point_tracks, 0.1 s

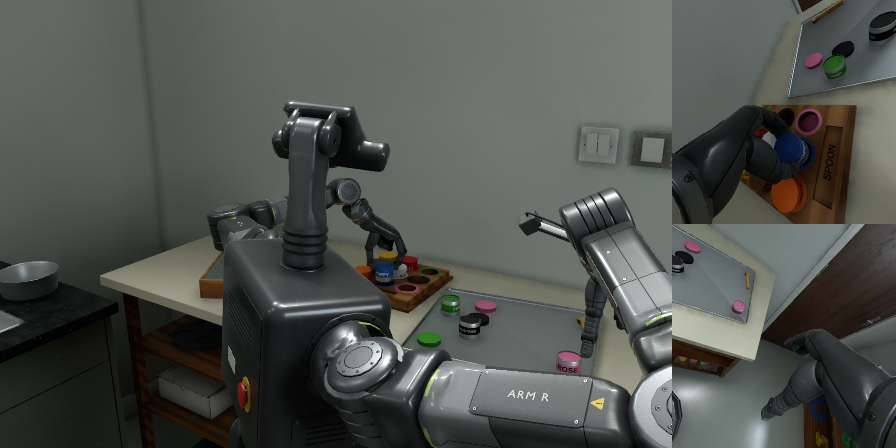R 387 160 870, 2 96 30, 75 -21 62, 96, tips 15 -12 123, 21 106 124, 4 106 125, -13 107 122, -28 104 102. L 127 104 1583, 1 95 30, -99 5 -11, 44, tips 15 -16 124, 24 -75 126, 7 -75 125, -10 -43 56, -22 -42 51. Base. Camera 646, -1 -96 -29
0: (616.4, 255.9, 0.834)
1: (586.0, 348.4, 0.834)
2: (624.8, 322.3, 0.906)
3: (0.015, -0.012, 0.123)
4: (0.021, 0.106, 0.124)
5: (0.004, 0.106, 0.125)
6: (-0.013, 0.107, 0.122)
7: (-0.028, 0.104, 0.102)
10: (384.3, 218.9, 1.547)
11: (371.7, 263.8, 1.579)
12: (395.9, 262.4, 1.586)
13: (0.015, -0.016, 0.124)
14: (0.024, -0.075, 0.126)
15: (0.007, -0.075, 0.125)
16: (-0.010, -0.043, 0.056)
17: (-0.022, -0.042, 0.051)
base: (0.000, 0.000, 0.000)

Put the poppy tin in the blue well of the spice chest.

0: (616.6, 255.9, 0.834)
1: (586.1, 348.4, 0.834)
2: (624.9, 322.4, 0.906)
10: (384.9, 222.8, 1.550)
11: (375.0, 267.3, 1.583)
12: (393.7, 266.2, 1.589)
13: (0.018, -0.042, 0.118)
14: (0.022, -0.061, 0.123)
15: (0.006, -0.062, 0.121)
17: (-0.021, -0.041, 0.051)
